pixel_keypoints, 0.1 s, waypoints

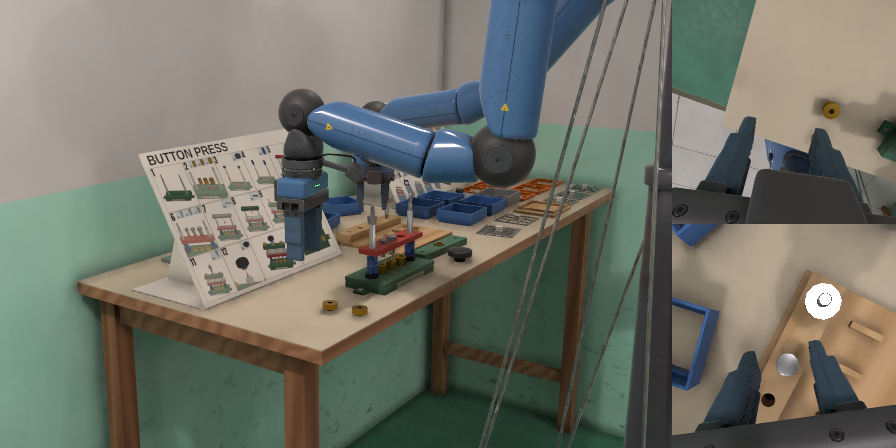R 85 -50 1935, -1 83 56, 100 -1 2, 46. L -53 40 1349, 0 97 25, 41 -23 89, 52. Base. Camera 502, 0 -97 -25

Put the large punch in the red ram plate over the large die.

R536411502521475502548476501 L467428500477526500459543500
